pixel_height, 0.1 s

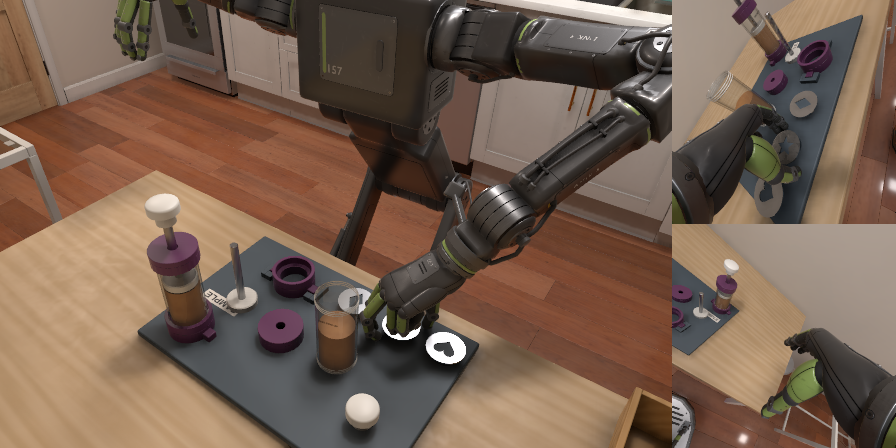R -278 292 872, 0 100 1, -54 1 -84, 96, tips 15 -12 123, 21 106 124, 4 106 125, -13 107 122, -28 104 102. L 94 587 524, -3 100 0, 98 3 19, 63, tips 15 -7 125, 24 -86 126, 6 -86 125, -10 -40 66, -21 -39 60. Base. Camera 615, 0 61 79, 100 0 0

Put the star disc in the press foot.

R166041323 L400321033500500500491t500495500i500505500m500505500r500500499l500501499 B500500500
